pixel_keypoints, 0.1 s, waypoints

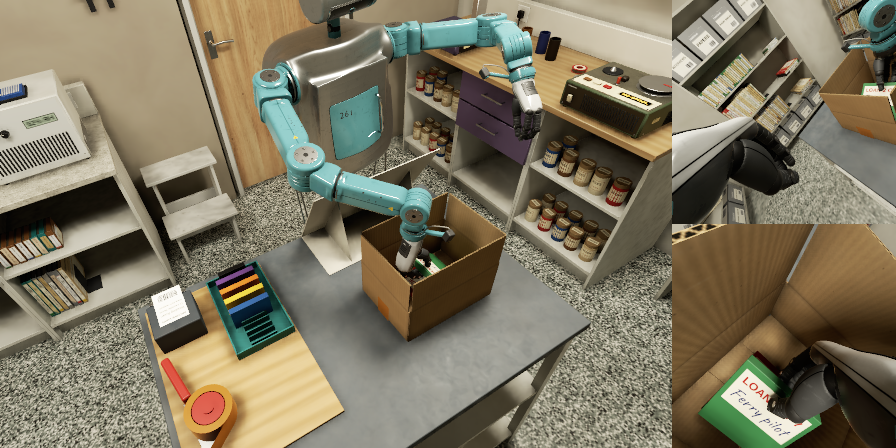R 230 118 1107, 55 37 75, -67 74 13, 16, tips 15 31 125, 21 61 126, 4 62 125. L 501 -243 1129, 9 78 62, -25 -59 77, 6, tips 15 -36 124, 21 -57 125, 4 -57 125. Base. Camera 972, -7 -72 -69

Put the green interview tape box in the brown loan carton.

R560556511586567510573587511t500495499i499508499m500507500 L691300501680362500685368500t500500500i500500500m500500500 B500500500
